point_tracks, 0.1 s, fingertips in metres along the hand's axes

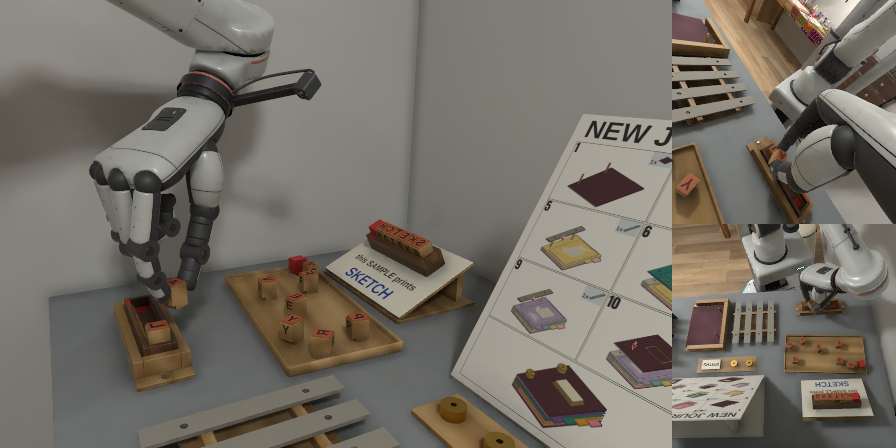R -171 58 552, -2 97 23, -48 19 -86, 4, tips 21 49 176, 22 86 177, 9 63 89, -14 60 80, -31 59 73. Base. Camera 295, 2 -96 -27
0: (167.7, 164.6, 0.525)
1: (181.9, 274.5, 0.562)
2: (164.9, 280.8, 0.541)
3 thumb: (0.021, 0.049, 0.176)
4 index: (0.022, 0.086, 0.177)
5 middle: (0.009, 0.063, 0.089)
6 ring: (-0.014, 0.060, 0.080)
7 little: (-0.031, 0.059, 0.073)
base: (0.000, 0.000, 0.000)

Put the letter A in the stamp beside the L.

0: (151.8, 165.5, 0.523)
1: (164.2, 276.8, 0.557)
2: (145.7, 280.3, 0.544)
3 thumb: (0.023, 0.070, 0.169)
4 index: (0.026, 0.067, 0.170)
6 ring: (-0.014, 0.060, 0.079)
7 little: (-0.030, 0.059, 0.073)
